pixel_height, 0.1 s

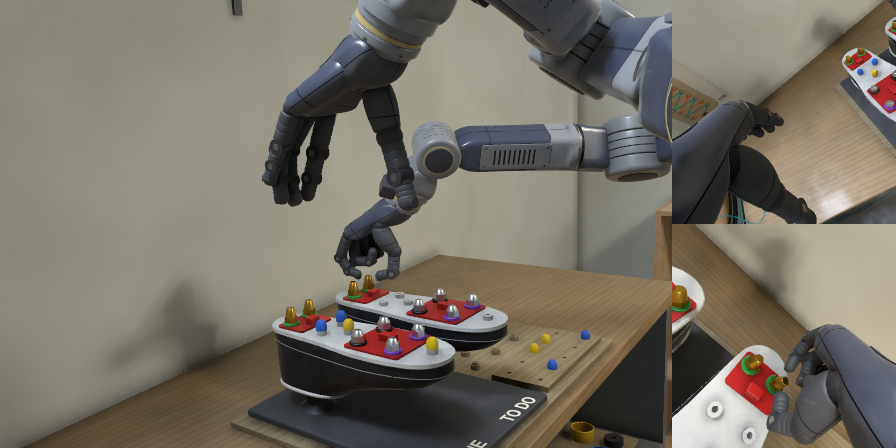R 33 319 1074, 0 100 1, -86 0 52, 13, tips 16 27 107, 18 67 108, 7 43 72, -10 41 63, -22 39 57. L 7 101 619, 0 100 0, 77 0 -64, 96, tips 15 12 123, 21 -106 124, 4 -106 125, -13 -107 122, -28 -104 102. Base. Camera 482, -1 20 98, 100 6 0

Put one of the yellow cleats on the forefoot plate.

R388269179500500499501t500500500i500500500m500501502r500500502l500500501 L350192380
